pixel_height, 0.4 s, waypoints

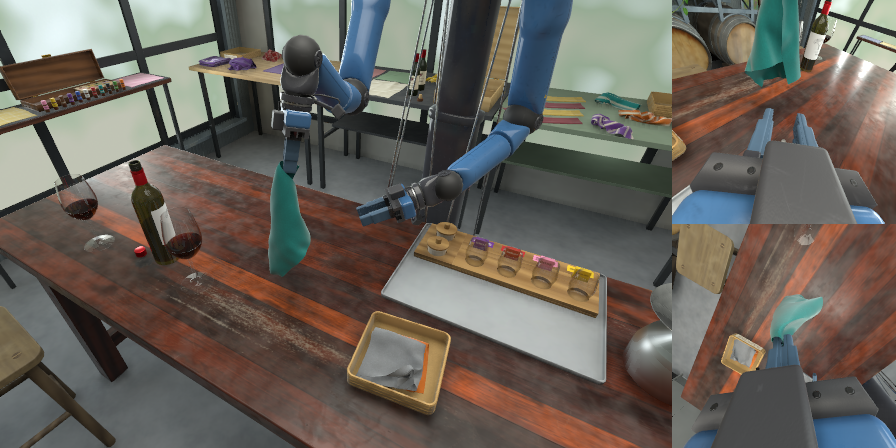R -107 379 737, -17 96 -21, -25 16 95, 2. L 64 549 791, -94 31 -13, -14 -1 99, 31. Base. Camera 724, -1 59 81, 100 1 0

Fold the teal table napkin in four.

R291165348503474506502 L363214175 B500500500
